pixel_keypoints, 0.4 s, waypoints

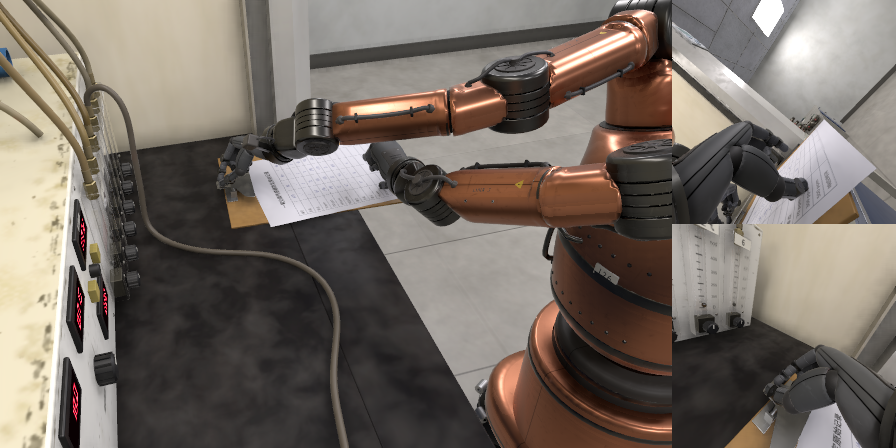R -194 -76 1059, -56 75 34, -47 -63 61, 0, tips 18 31 103, 14 48 105, 5 37 58, -8 34 51. L 76 -95 1071, -25 25 93, 30 94 -17, 26, tips 11 -13 105, 13 -67 105, 5 -37 62, -9 -34 55. Camera 597, 0 -80 -60

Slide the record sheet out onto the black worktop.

R424356506391444506387434506t495499501i500499500m500500500r500500500 L584378508563437507554396508t504507500i500500500m500500500r500500500
